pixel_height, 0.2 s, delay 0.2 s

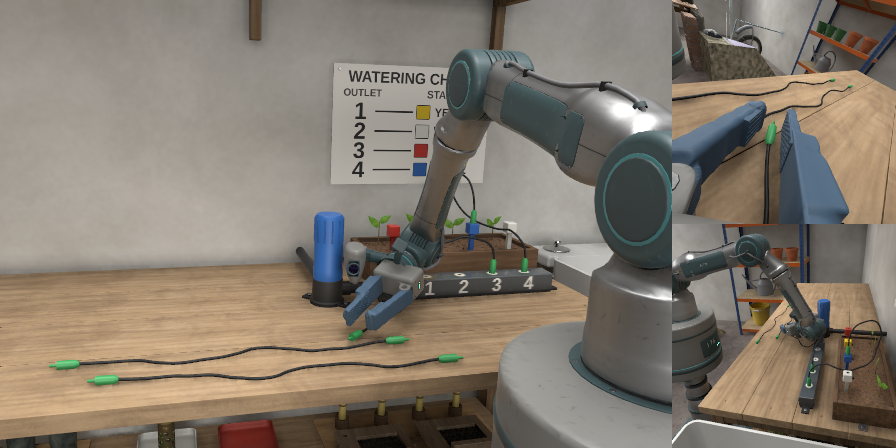R 41 366 936, -54 31 -78, -83 -5 56, 24. Base. Camera 405, 1 22 98, 100 -3 0

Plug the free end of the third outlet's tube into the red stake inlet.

R353325019 B500500500
